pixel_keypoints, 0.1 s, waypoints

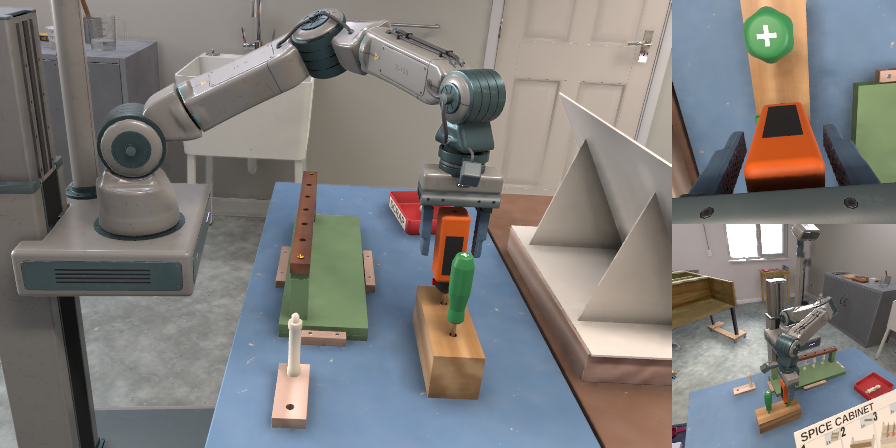R 170 34 917, -5 91 40, -100 -5 -2, 66. Base. Camera 563, 5 -91 -41

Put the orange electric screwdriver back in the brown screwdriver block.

R627382483644502484587499483 B500500500
